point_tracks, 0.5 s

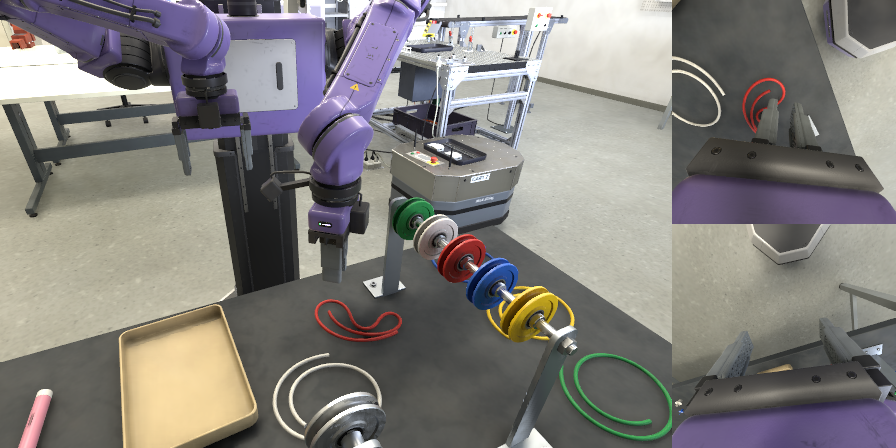R -209 -107 697, -1 85 52, 97 -12 21, 94. L -2 67 599, -1 85 53, 26 -51 82, 20. Camera 1242, 1 -85 -52
0: (206.4, 93.7, 0.634)
1: (183.6, 165.6, 0.685)
2: (249.8, 160.0, 0.710)
10: (334.1, 197.8, 0.536)
11: (337.0, 259.5, 0.615)
12: (330.0, 275.2, 0.582)

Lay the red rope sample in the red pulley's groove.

0: (206.4, 93.5, 0.635)
1: (183.7, 165.5, 0.685)
2: (249.9, 159.8, 0.710)
10: (334.2, 207.2, 0.544)
11: (336.9, 267.0, 0.623)
12: (330.2, 283.0, 0.590)
